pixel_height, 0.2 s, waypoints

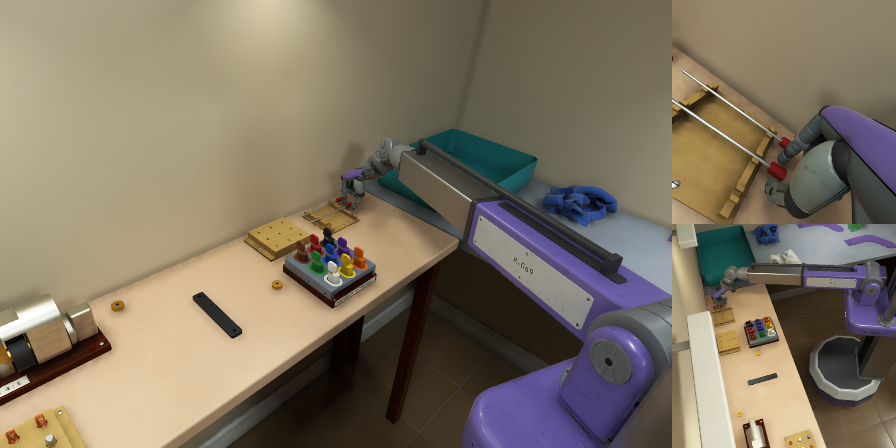R 94 656 1155, -5 100 -6, -72 1 70, 6, tips 15 30 122, 15 66 123, 6 36 87, -8 31 78, -18 33 70. Base. Camera 684, 4 54 84, 100 -8 0

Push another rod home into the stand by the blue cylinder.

R348202025500500500494t500505500i501495499m500500500r500500499l500500501 B500500500
